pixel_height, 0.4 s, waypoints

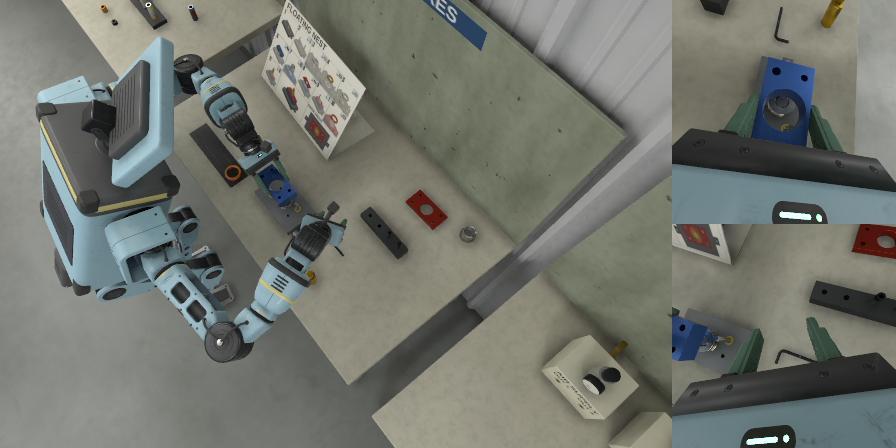R -60 1267 505, 24 76 60, 93 0 -37, 58. L -233 1290 631, 42 71 -56, -79 -1 -62, 62. Base. Camera 1390, -4 93 36, 100 4 0

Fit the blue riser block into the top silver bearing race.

R332218122 L280192088499501499490
